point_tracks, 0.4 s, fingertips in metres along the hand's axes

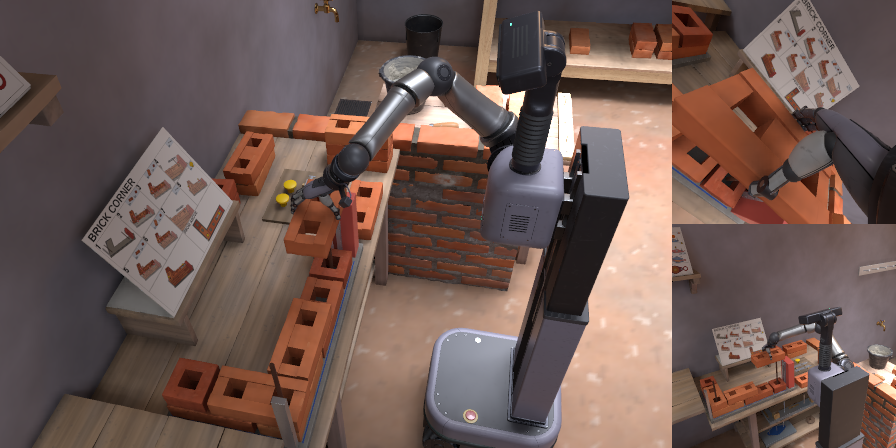R -45 -24 1428, 7 69 72, -97 -12 21, 81, tips 13 -11 102, 18 99 97, 3 98 100, -10 99 96. Base. Camera 1344, -7 -69 -72
0: (311.6, 176.6, 1.341)
1: (336.5, 215.7, 1.417)
2: (296.9, 210.8, 1.439)
3 thumb: (0.013, -0.011, 0.102)
4 index: (0.018, 0.099, 0.097)
5 middle: (0.003, 0.098, 0.100)
6 ring: (-0.010, 0.099, 0.096)
base: (0.000, 0.000, 0.000)

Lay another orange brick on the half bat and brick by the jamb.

0: (315.0, 196.9, 1.384)
1: (338.3, 234.0, 1.461)
2: (299.8, 228.6, 1.481)
3 thumb: (0.012, 0.015, 0.105)
4 index: (0.017, 0.086, 0.102)
5 middle: (0.003, 0.088, 0.102)
6 ring: (-0.009, 0.096, 0.098)
